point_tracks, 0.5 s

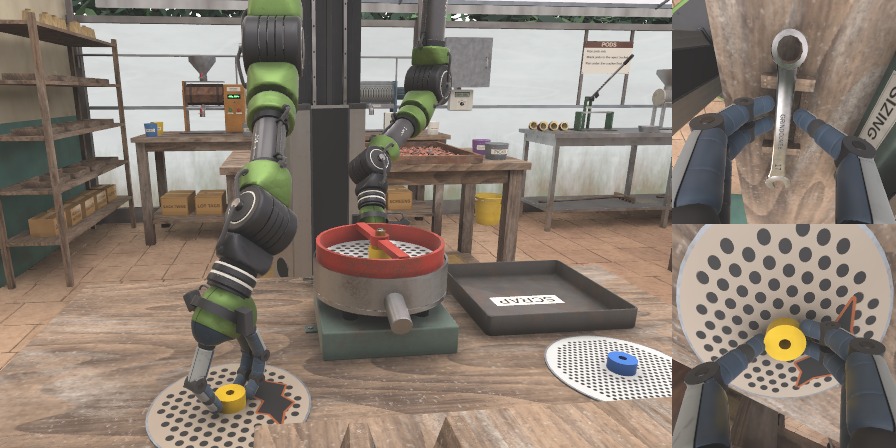R -142 227 660, 0 97 26, 60 -20 77, 31, tips 0 -24 145, 12 23 146, -12 24 146. L 69 108 1081, -5 96 27, 10 27 -96, 19, tips 0 18 145, 12 -18 146, -12 -18 146. Base. Camera 1189, 0 -97 -26
0: (223.4, 310.1, 0.629)
1: (213.6, 402.0, 0.641)
2: (242.7, 384.2, 0.679)
3: (0.000, -0.024, 0.145)
4: (0.012, 0.023, 0.146)
5: (-0.012, 0.024, 0.146)
10: (370.5, 219.7, 1.049)
11: (368.0, 275.8, 1.063)
12: (365.2, 269.3, 1.100)
13: (0.000, 0.018, 0.145)
14: (0.012, -0.018, 0.146)
15: (-0.012, -0.018, 0.146)
base: (0.000, 0.000, 0.000)

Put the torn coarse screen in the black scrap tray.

0: (222.8, 306.7, 0.627)
1: (217.7, 396.1, 0.644)
2: (237.8, 384.0, 0.671)
3: (0.000, -0.003, 0.137)
4: (0.012, 0.007, 0.141)
5: (-0.012, 0.006, 0.141)
10: (371.4, 176.1, 1.026)
11: (371.1, 235.5, 1.030)
12: (363.8, 227.6, 1.086)
13: (0.000, 0.028, 0.145)
14: (0.012, -0.028, 0.147)
15: (-0.012, -0.028, 0.147)
